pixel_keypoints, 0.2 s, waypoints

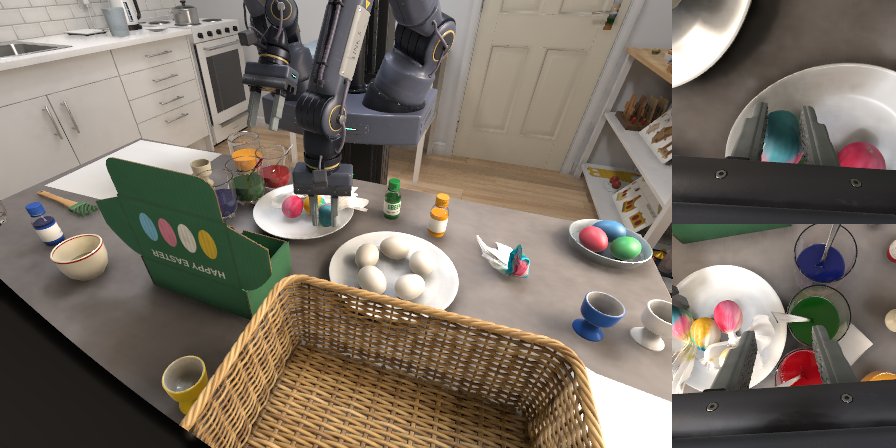R -162 -223 758, -22 97 15, -90 -26 36, 48. L -23 -9 720, 1 81 59, -99 -5 9, 28. Base. Camera 454, -1 -81 -59

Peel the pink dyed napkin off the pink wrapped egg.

R436265500 L486416501479492500498493501 B500500500
